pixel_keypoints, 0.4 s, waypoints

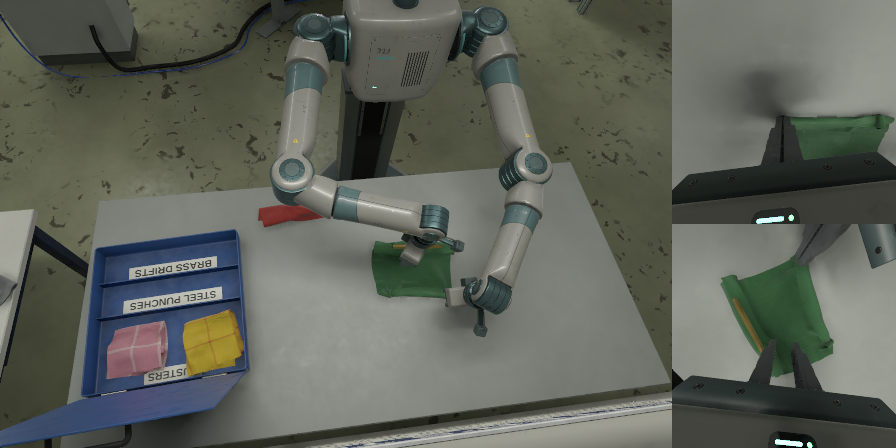R 208 98 1184, -5 39 92, -52 77 -36, 28. L 336 207 1193, -7 18 98, -99 9 -9, 2. Base. Camera 2045, 4 -45 -89

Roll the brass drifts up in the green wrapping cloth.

R572548478570558480557574484 L630605500612606501617605500 B500500500
